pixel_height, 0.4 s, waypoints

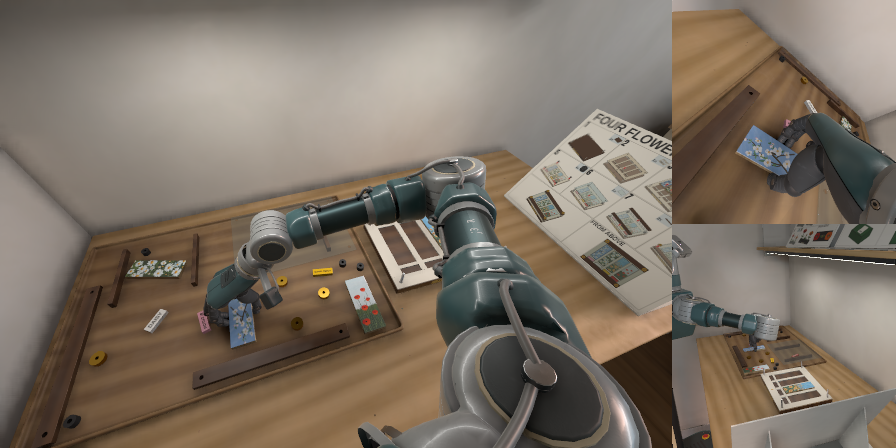R -207 540 253, 0 100 -1, -95 0 -31, 48, tips 15 13 125, 24 75 126, 6 76 125, -10 40 66, -22 39 59. Base. Head -38 46. Camera 560, 0 72 69, 100 0 0

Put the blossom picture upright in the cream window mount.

R238312023500500500482t500508499i499494499m500495500r500500498l500500499 B500500500
